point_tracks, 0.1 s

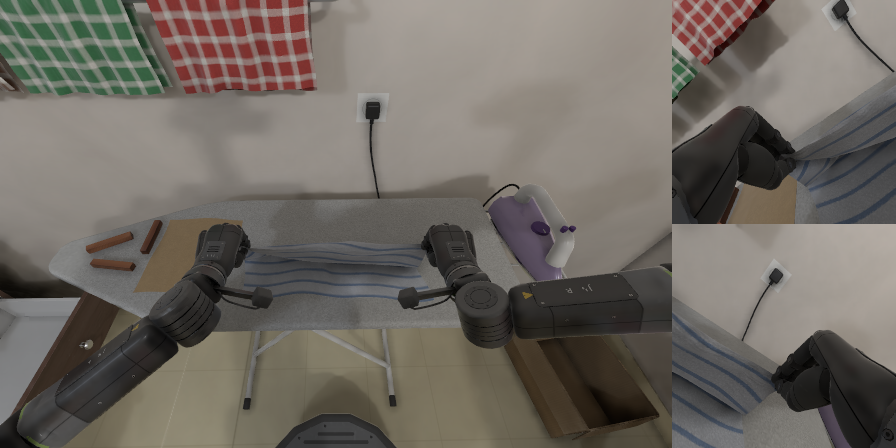R 194 48 627, 0 12 99, 0 -99 12, 0, tips 15 43 122, 22 47 125, 4 46 125, -12 47 122, -28 49 110. L -196 48 629, 1 12 99, 0 99 -12, 0, tips 16 -37 123, 21 -49 125, 4 -44 124, -12 -47 122, -27 -49 110. Base. Head 0 49. Camera 1480, 0 -66 -75
0: (449.0, 242.4, 0.508)
1: (427.4, 250.6, 0.626)
2: (427.0, 241.1, 0.628)
3: (0.015, 0.043, 0.122)
4: (0.022, 0.047, 0.125)
5: (0.004, 0.046, 0.125)
6: (-0.012, 0.047, 0.122)
7: (-0.028, 0.049, 0.110)
10: (220.6, 242.1, 0.510)
11: (242.3, 250.3, 0.628)
12: (242.7, 240.8, 0.631)
13: (0.016, -0.037, 0.123)
14: (0.021, -0.049, 0.125)
15: (0.004, -0.044, 0.124)
16: (-0.012, -0.047, 0.122)
17: (-0.027, -0.049, 0.110)
base: (0.000, 0.000, 0.000)
head: (0.000, 0.851)

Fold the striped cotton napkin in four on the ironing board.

0: (449.2, 230.7, 0.507)
1: (427.4, 240.3, 0.625)
2: (427.1, 230.8, 0.627)
3: (0.020, 0.072, 0.105)
4: (0.018, 0.026, 0.114)
5: (0.005, 0.036, 0.119)
10: (220.5, 229.3, 0.510)
11: (242.2, 239.2, 0.628)
12: (242.6, 229.8, 0.630)
13: (0.020, -0.072, 0.105)
14: (0.018, -0.026, 0.114)
15: (0.005, -0.037, 0.120)
16: (-0.012, -0.048, 0.122)
head: (0.003, 0.851)
